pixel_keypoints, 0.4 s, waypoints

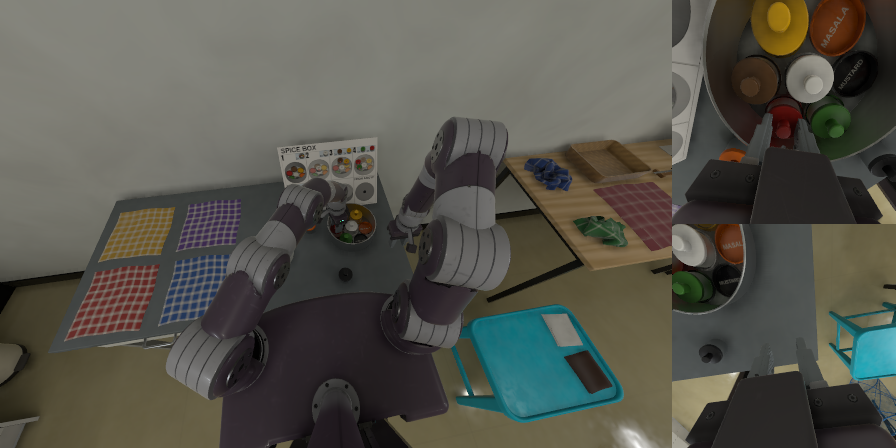R 221 65 808, 0 52 85, 99 -14 9, 34. L 2 9 956, 0 53 85, 44 76 -48, 33. Base. Head -10 58. Camera 1674, 0 -53 -85

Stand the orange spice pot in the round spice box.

R569500500 L500472479502505481497491482
